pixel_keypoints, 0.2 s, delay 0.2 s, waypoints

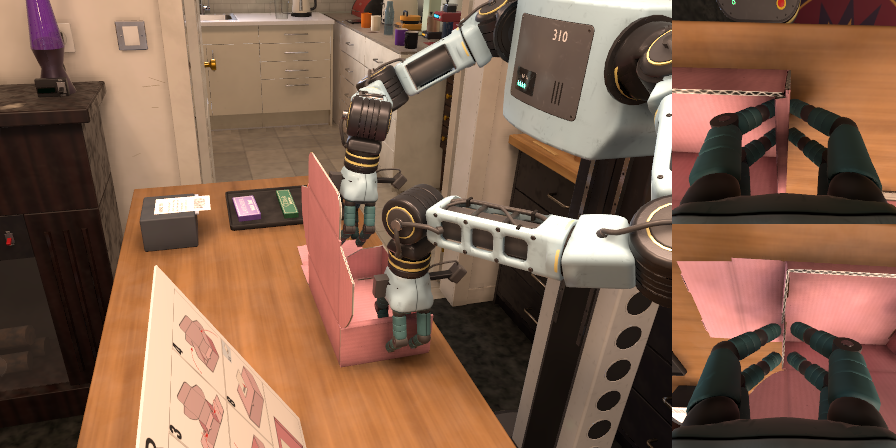R 22 23 998, -15 90 41, 30 44 -85, 9, tips 18 -10 129, 19 14 130, -19 11 128, -19 -11 128. L 98 177 839, -3 87 50, 25 49 -83, 3, tips 18 10 128, 19 -8 127, -19 -9 127, -19 10 128. Base. Camera 570, 1 -89 -45

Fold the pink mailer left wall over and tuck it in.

R523428487508514490514527485t500498503i500499501m500502504r500498504 L570580503565680505561668501t500482490i500527483m500527483r500469480 B501500500
